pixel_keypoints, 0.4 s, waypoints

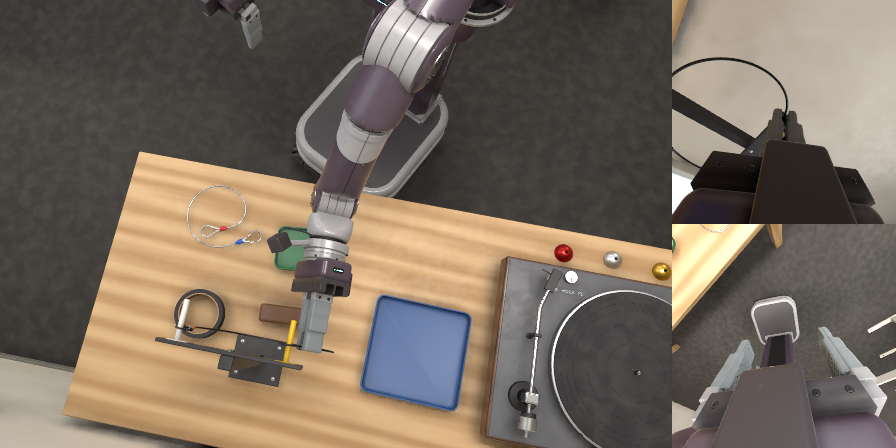R -182 -353 935, 0 23 97, -78 -61 14, 94. L -39 176 789, -16 96 -23, 50 -11 -86, 8. Base. Camera 1888, 0 -23 -97

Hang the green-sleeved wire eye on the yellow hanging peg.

R381135500 L483565496474685503469683495 B500500500
